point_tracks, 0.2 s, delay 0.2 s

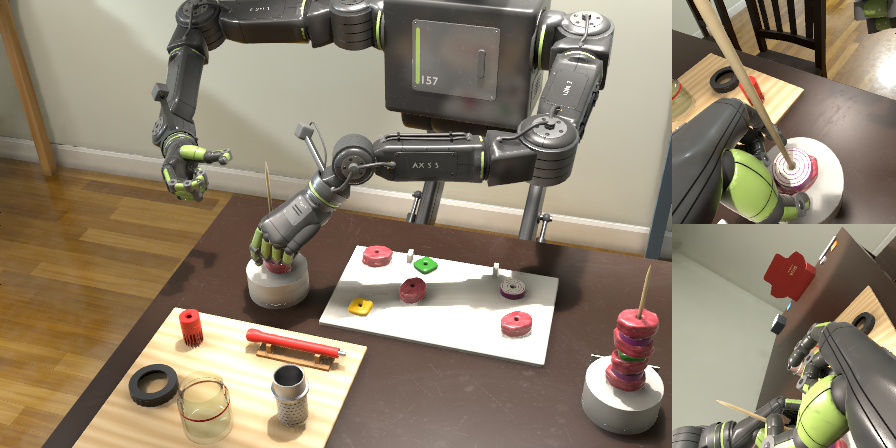R -198 -84 1334, 83 18 -54, -53 56 -63, 34, tips 16 13 109, 15 81 110, 7 43 74, -10 40 66, -21 39 60. L -99 46 1360, -18 59 79, 80 -39 47, 34, tips 15 -13 124, 15 -80 125, 7 -44 72, -10 -39 63, -22 -39 58. Base. Camera 917, -5 -81 -59
0: (161.4, 161.5, 1.398)
1: (224.0, 163.0, 1.351)
2: (203.4, 180.3, 1.317)
3: (0.016, 0.013, 0.109)
4: (0.015, 0.081, 0.110)
5: (0.007, 0.043, 0.074)
6: (-0.010, 0.040, 0.066)
7: (-0.021, 0.039, 0.060)
10: (284.6, 206.9, 1.265)
11: (288.6, 243.9, 1.373)
12: (261.8, 257.0, 1.348)
13: (0.015, -0.013, 0.124)
14: (0.015, -0.080, 0.125)
15: (0.007, -0.044, 0.072)
16: (-0.010, -0.039, 0.063)
17: (-0.022, -0.039, 0.058)
base: (0.000, 0.000, 0.000)

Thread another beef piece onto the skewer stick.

0: (161.4, 161.5, 1.398)
1: (223.9, 163.1, 1.351)
2: (203.4, 180.3, 1.317)
3: (0.016, 0.014, 0.110)
4: (0.016, 0.080, 0.110)
5: (0.007, 0.044, 0.074)
6: (-0.010, 0.040, 0.065)
7: (-0.021, 0.039, 0.059)
10: (314.7, 211.7, 1.235)
11: (312.8, 249.5, 1.341)
12: (288.3, 264.0, 1.314)
13: (0.015, -0.014, 0.124)
14: (0.015, -0.079, 0.125)
15: (0.007, -0.044, 0.074)
16: (-0.010, -0.039, 0.065)
17: (-0.022, -0.039, 0.059)
